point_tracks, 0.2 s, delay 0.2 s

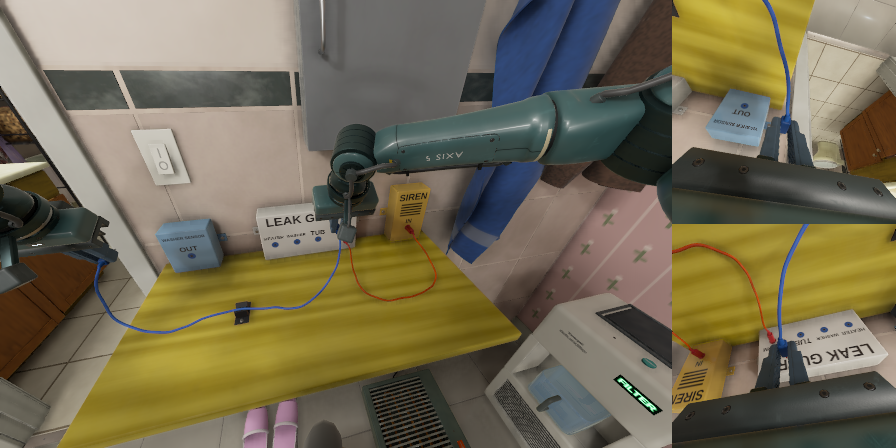R 5 5 491, -10 48 87, -98 12 -18, 12. L -427 59 410, -10 48 87, -97 12 -18, 12. Base. Camera 1241, 0 -84 -54
0: (345.2, 192.1, 0.387)
1: (344.3, 224.4, 0.494)
2: (330.2, 226.1, 0.488)
10: (31.1, 223.7, 0.306)
11: (91.5, 256.3, 0.407)
12: (111.8, 253.7, 0.413)
base: (0.000, 0.000, 0.000)

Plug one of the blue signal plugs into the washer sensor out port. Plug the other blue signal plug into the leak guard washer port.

0: (344.5, 193.3, 0.394)
1: (341.2, 225.1, 0.500)
2: (332.5, 226.2, 0.497)
10: (37.6, 224.3, 0.313)
11: (98.8, 255.7, 0.416)
12: (111.3, 254.1, 0.420)
